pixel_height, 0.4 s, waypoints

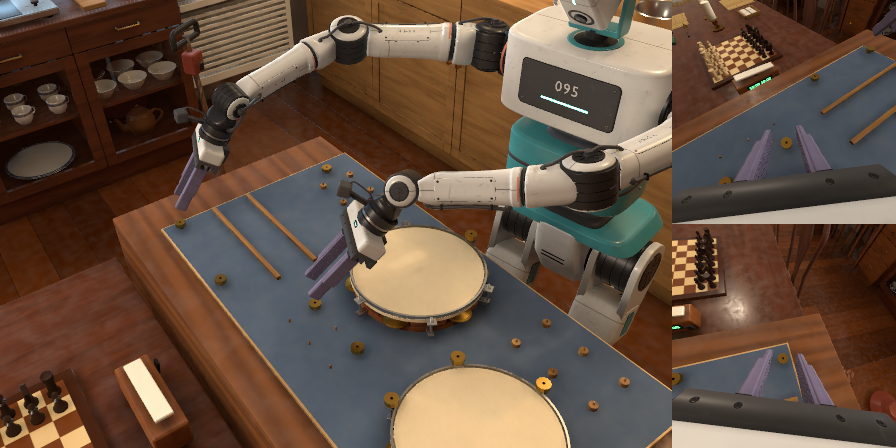R -386 860 1196, -53 84 -12, -23 0 97, 44. L -83 873 920, -66 75 -10, -15 0 99, 44. Base. Camera 953, -3 62 78, 100 5 0

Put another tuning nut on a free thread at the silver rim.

R177211052500498502500 L314292052500500501500 B500500500
